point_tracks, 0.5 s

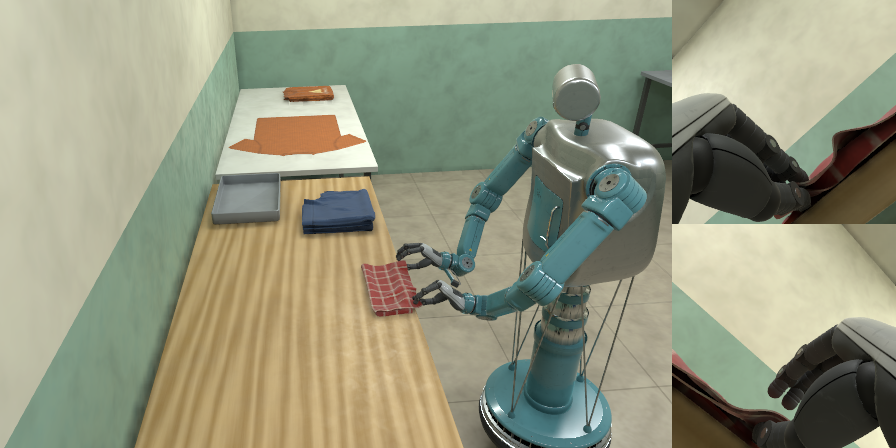R 224 128 1874, -94 33 8, -33 -83 -46, 23, tips 15 28 125, 21 65 125, 4 66 125. L 251 233 1699, -94 33 9, 34 83 45, 0, tips 15 -37 126, 22 -50 126, 4 -48 126. Base. Camera 1018, -2 -89 -46
0: (434.7, 249.4, 1.864)
1: (402.6, 265.8, 1.884)
2: (399.2, 255.8, 1.864)
3: (0.015, 0.028, 0.125)
4: (0.021, 0.065, 0.125)
5: (0.004, 0.066, 0.125)
10: (453.8, 286.1, 1.689)
11: (417.3, 301.1, 1.704)
12: (415.6, 296.2, 1.695)
13: (0.015, -0.037, 0.126)
14: (0.022, -0.050, 0.126)
15: (0.004, -0.048, 0.126)
base: (0.000, 0.000, 0.000)

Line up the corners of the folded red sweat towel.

0: (434.3, 249.8, 1.865)
1: (401.8, 265.0, 1.882)
2: (399.2, 257.3, 1.867)
3: (0.015, 0.034, 0.125)
4: (0.021, 0.060, 0.125)
5: (0.004, 0.062, 0.125)
13: (0.017, -0.057, 0.119)
14: (0.020, -0.040, 0.122)
15: (0.005, -0.042, 0.122)
